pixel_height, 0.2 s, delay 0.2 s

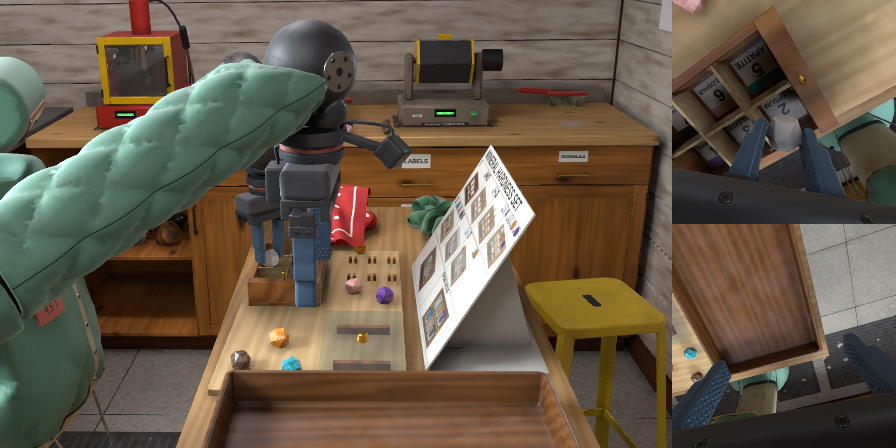R -27 312 735, 0 100 0, -10 0 -100, 110. L -131 530 1331, 0 100 0, -74 0 -67, 32. Camera 628, 0 34 94, 100 1 0

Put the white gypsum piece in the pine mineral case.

R314270315 L269255091500499500490
